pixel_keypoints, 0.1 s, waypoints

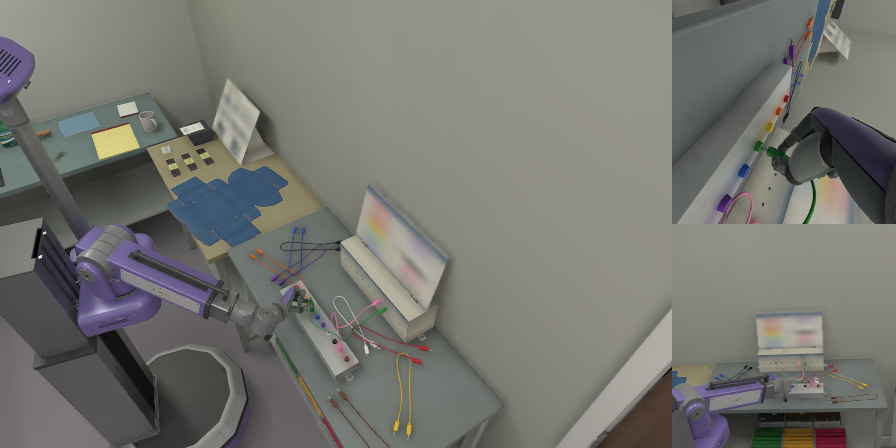R -91 278 1590, 86 17 48, -29 -61 74, 0, tips 16 40 122, 16 61 122, 7 32 70, -8 28 64, -17 31 56. Base. Camera 1392, -3 -71 -70

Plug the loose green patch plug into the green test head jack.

R442616501475624500472614504t505535478i507463482m500500501r500500501l501500501 B500500500
